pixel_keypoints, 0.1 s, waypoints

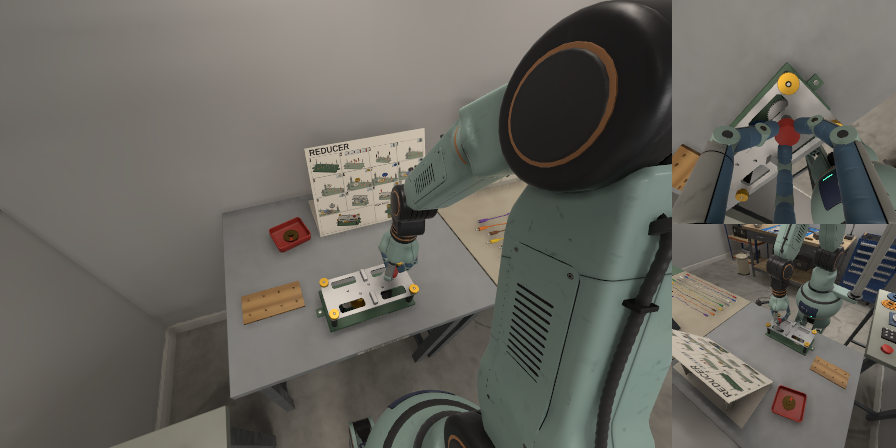R 151 121 695, 0 66 75, 53 64 -55, 22, tips 0 -15 145, 18 11 146, -18 11 145. Base. Camera 715, 0 -65 -76

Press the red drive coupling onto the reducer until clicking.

R563527506549557509561577502t500530479i457477460m543477460 B500500500
